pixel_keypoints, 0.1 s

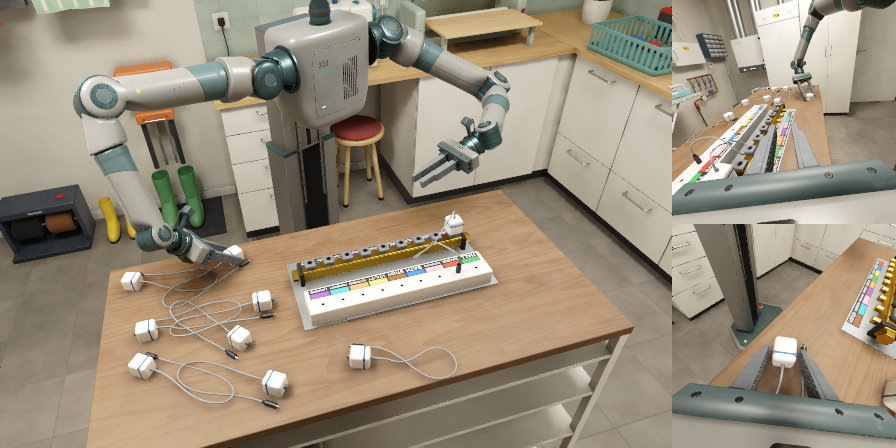R -305 90 1405, 54 23 81, 70 41 -59, 55. L 244 -128 1404, -82 53 -21, -51 -51 70, 26. Base. Camera 949, -5 -79 -62

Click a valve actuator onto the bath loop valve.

R362533500391541492398549508 L615401500 B500500500
